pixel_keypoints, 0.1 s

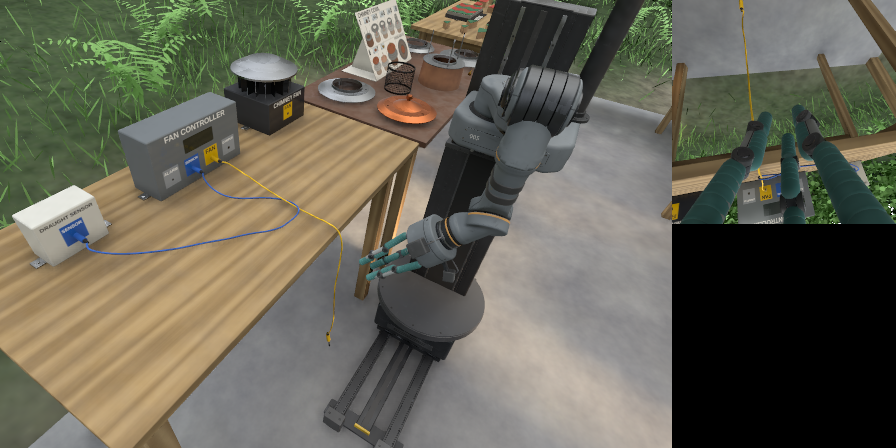R 83 102 922, -71 39 58, 7 86 -50, 30. Base. Camera 1477, 8 -75 -66

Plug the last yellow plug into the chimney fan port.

R571552541530564534535592540
